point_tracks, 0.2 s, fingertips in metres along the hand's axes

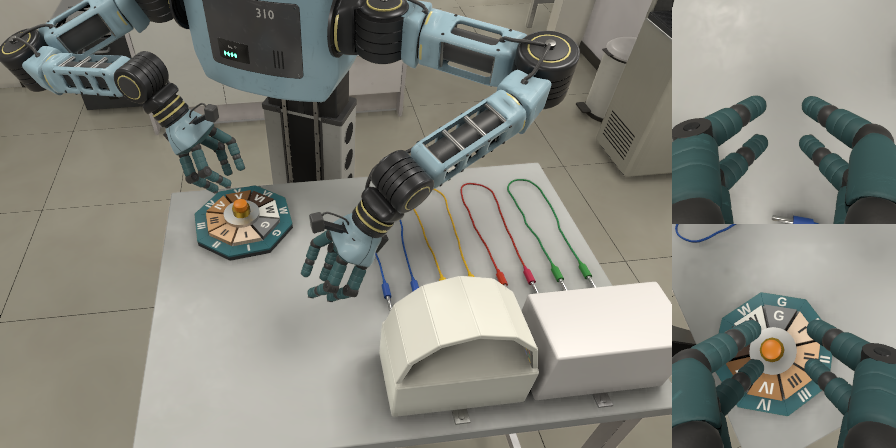R -207 -91 997, 55 71 43, -35 67 -66, 35, tips 19 -25 131, 19 26 131, -19 26 131, -19 -26 131. L -25 93 855, -54 69 48, -27 -68 68, 27, tips 18 21 131, 19 -22 131, -19 -22 131, -19 21 131. Base. Camera 786, -1 -70 -71
0: (181.0, 123.4, 0.945)
1: (231.5, 165.5, 1.015)
2: (217.4, 183.3, 0.979)
3 thumb: (0.019, -0.025, 0.131)
4 index: (0.019, 0.026, 0.131)
5 middle: (-0.019, 0.026, 0.131)
6 ring: (-0.019, -0.026, 0.131)
10: (361.3, 229.8, 0.797)
11: (315.9, 270.3, 0.871)
12: (323.3, 292.3, 0.839)
13 thumb: (0.018, 0.021, 0.131)
14 index: (0.019, -0.022, 0.131)
15 middle: (-0.019, -0.022, 0.131)
16 ring: (-0.019, 0.021, 0.131)
base: (0.000, 0.000, 0.000)

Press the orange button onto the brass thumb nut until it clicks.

0: (142.7, 116.2, 0.911)
1: (197.8, 160.2, 0.981)
2: (181.7, 178.5, 0.945)
5 middle: (-0.019, 0.026, 0.130)
6 ring: (-0.019, -0.026, 0.130)
10: (361.0, 229.5, 0.797)
11: (315.7, 270.1, 0.871)
12: (323.0, 292.1, 0.839)
13 thumb: (0.018, 0.022, 0.131)
14 index: (0.019, -0.021, 0.131)
15 middle: (-0.019, -0.021, 0.131)
